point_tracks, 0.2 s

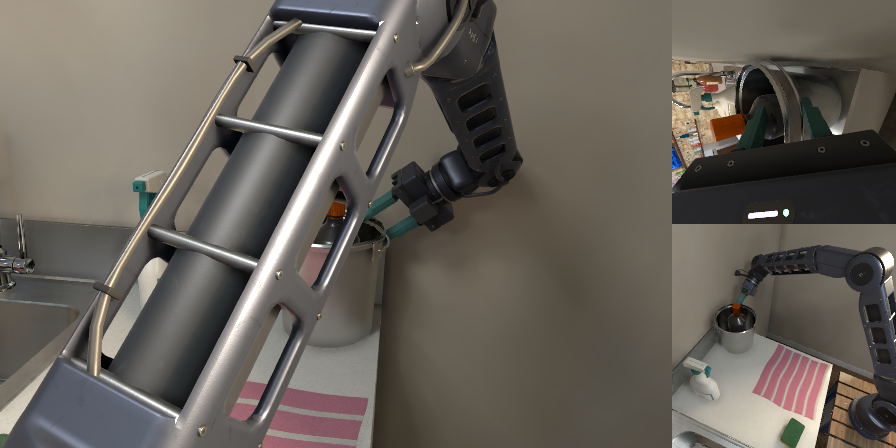R 72 2 953, -75 49 45, 66 61 44, 48. Camera 497, 3 -94 -33
0: (433.5, 188.6, 0.900)
1: (364.0, 212.0, 0.939)
2: (388.4, 235.8, 0.968)

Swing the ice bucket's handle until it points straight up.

0: (434.6, 180.6, 0.880)
1: (364.4, 203.1, 0.926)
2: (389.6, 224.1, 0.961)
